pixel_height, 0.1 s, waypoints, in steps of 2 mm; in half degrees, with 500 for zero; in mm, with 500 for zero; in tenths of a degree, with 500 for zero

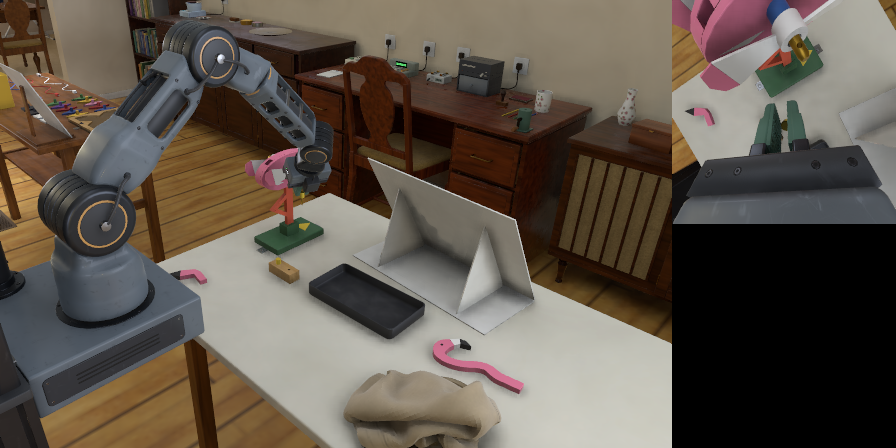R -80 564 1239, -23 79 56, 92 -1 39, 12. Base. Camera 1556, 0 47 88, 100 -1 0

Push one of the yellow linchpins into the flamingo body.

R304150532499494500489 B500500500
